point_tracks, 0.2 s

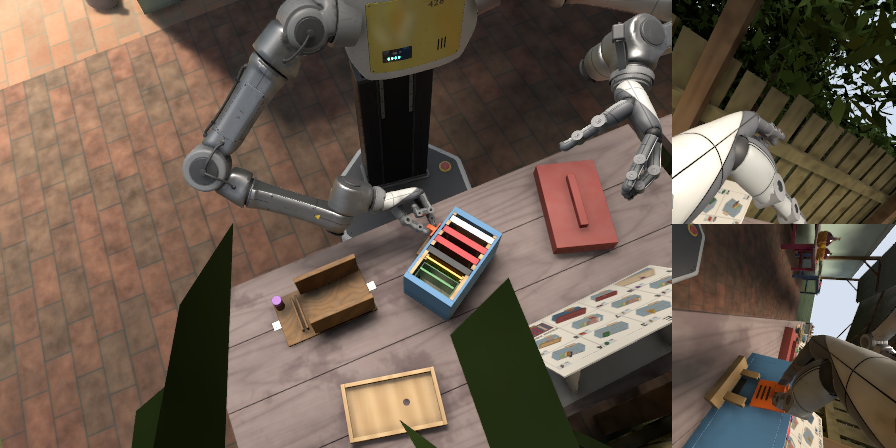R 231 6 1423, 66 73 17, 68 -68 27, 1, tips 17 39 134, 17 63 136, 7 49 68, -11 47 60. L 414 -96 901, -70 71 8, -57 -63 52, 104, tips 9 10 133, 25 -112 135, 6 -113 135, -11 -113 131. Base. Camera 1405, -11 -43 -90
0: (396.4, 190.0, 1.403)
1: (424.7, 228.3, 1.420)
2: (430.0, 222.7, 1.426)
3: (0.017, 0.039, 0.134)
4: (0.017, 0.063, 0.136)
5: (0.007, 0.049, 0.068)
6: (-0.011, 0.047, 0.060)
10: (653.0, 107.7, 0.891)
11: (565.7, 140.9, 0.934)
12: (629.4, 185.8, 0.869)
13: (0.009, 0.010, 0.133)
14: (0.025, -0.112, 0.135)
15: (0.006, -0.113, 0.135)
16: (-0.011, -0.113, 0.131)
base: (0.000, 0.000, 0.000)

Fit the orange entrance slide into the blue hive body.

0: (397.5, 190.9, 1.409)
1: (425.8, 228.9, 1.426)
2: (430.9, 223.5, 1.431)
3: (0.019, 0.053, 0.130)
4: (0.020, 0.047, 0.130)
5: (0.007, 0.048, 0.068)
6: (-0.011, 0.046, 0.060)
10: (653.1, 107.8, 0.891)
11: (565.8, 141.1, 0.934)
12: (629.4, 186.1, 0.869)
